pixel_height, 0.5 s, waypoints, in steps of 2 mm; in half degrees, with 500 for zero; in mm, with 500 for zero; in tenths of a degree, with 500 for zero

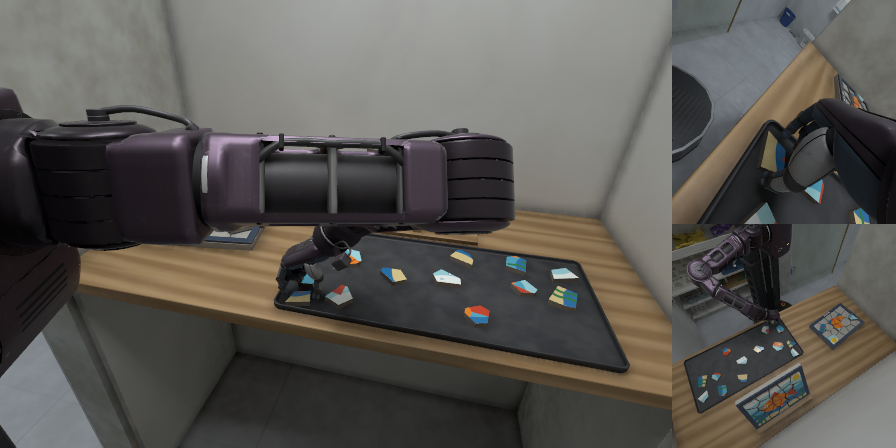R -66 460 550, -2 100 1, -97 -2 24, 30, tips 13 10 105, 13 69 106, 6 36 62, -8 33 55, -18 33 50. Base. Camera 1307, 0 50 87, 100 0 0

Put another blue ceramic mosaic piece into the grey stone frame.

R299294419500500500492t500506500i500495500m500500500r500500499l501500499 B500500500
